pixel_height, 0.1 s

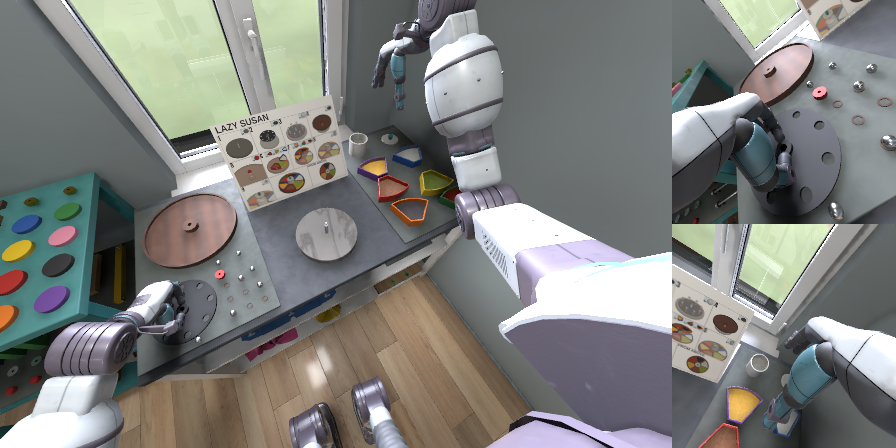R 160 349 715, 1 100 0, -37 1 93, 119, tips 21 -14 152, 30 130 154, 6 130 155. L -436 659 148, -1 100 -1, 37 -1 -93, 12, tips 25 -33 134, 27 -76 135, 9 -54 90. Base. Head -22 56. Camera 673, 0 83 55, 100 0 0

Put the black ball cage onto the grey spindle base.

R387091323t500500500 L181308013500500500488t500490495i502514493m500500496 B500500500 E501500
